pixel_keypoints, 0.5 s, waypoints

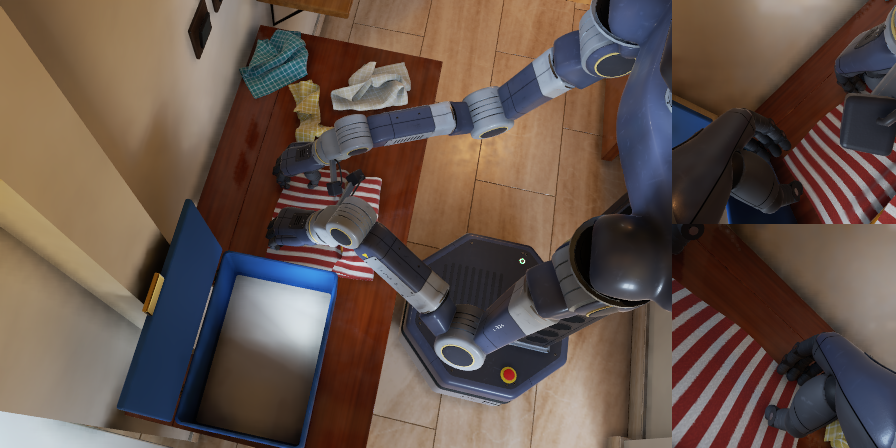R -85 -92 1348, -2 38 92, -100 -9 1, 39, tips 15 20 124, 21 74 125, 4 74 125, -13 74 122, -27 77 109. L -76 24 1206, -1 38 93, 93 34 -13, 39, tips 15 -20 124, 21 -74 125, 4 -74 125, -13 -75 122, -28 -77 109. Base. Camera 1233, 2 -37 -93

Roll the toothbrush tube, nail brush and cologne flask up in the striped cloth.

R461402502474441502452438502t500504500i500495500m500496500r500494500l500496500 L459482500476525500448508500t500500500i500500500m500500500r500500500l500500500 B500500500
